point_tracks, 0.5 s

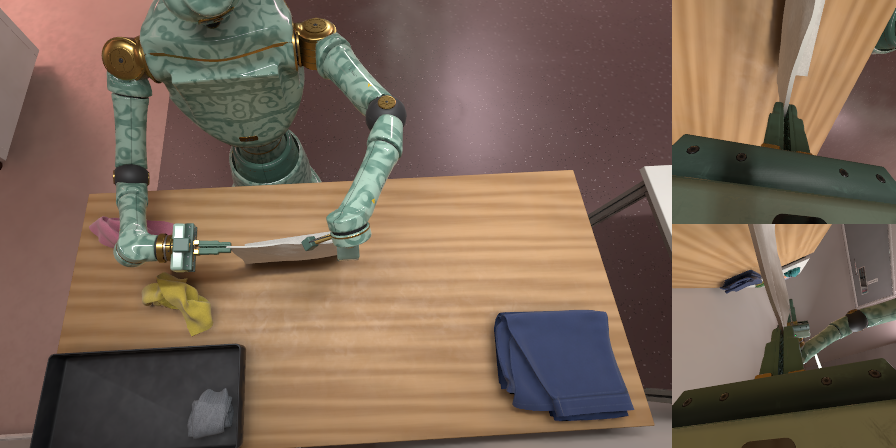R -268 58 919, 99 0 16, -4 -97 23, 2. L 22 42 930, -1 18 98, -7 -98 18, 4. Base. Camera 1108, 0 -36 -93
0: (173.1, 247.0, 0.900)
1: (225.0, 251.2, 0.917)
2: (225.3, 242.1, 0.922)
10: (346.1, 232.3, 0.812)
11: (343.7, 235.2, 0.933)
12: (344.4, 244.7, 0.928)
base: (0.000, 0.000, 0.000)

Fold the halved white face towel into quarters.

0: (178.3, 265.2, 0.922)
1: (228.9, 269.5, 0.943)
2: (229.3, 261.2, 0.949)
10: (346.3, 250.0, 0.842)
11: (344.3, 253.7, 0.962)
12: (345.1, 263.9, 0.955)
